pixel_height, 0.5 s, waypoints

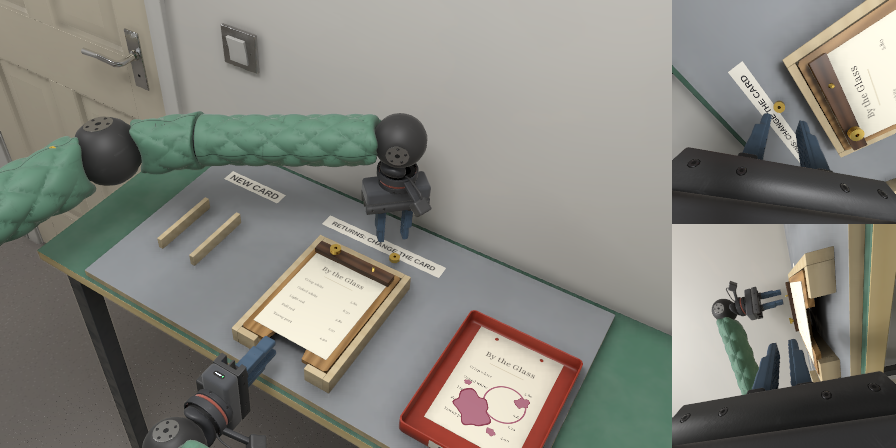R -105 933 683, 55 4 84, -2 100 -3, 13. L 106 934 945, 0 100 0, -98 0 -19, 34. Base. Camera 1026, 0 69 72, 100 0 0

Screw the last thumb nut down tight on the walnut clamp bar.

L394246053500420500500 B500500500
